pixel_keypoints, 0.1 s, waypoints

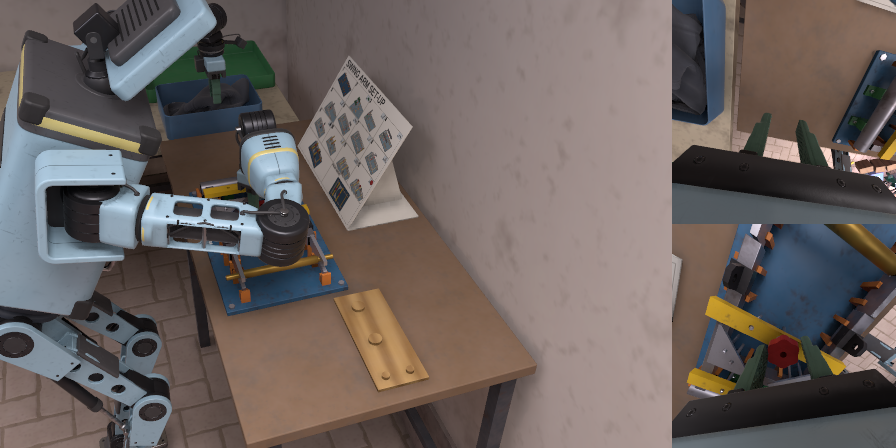R -170 -38 1611, -2 80 60, -48 52 -71, 47. L -325 -347 1892, -2 80 60, 33 57 -75, 36. Base. Camera 1036, 2 -80 -60

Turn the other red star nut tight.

R423406500421461501430485500 L376244500381314500377300500 B500499500
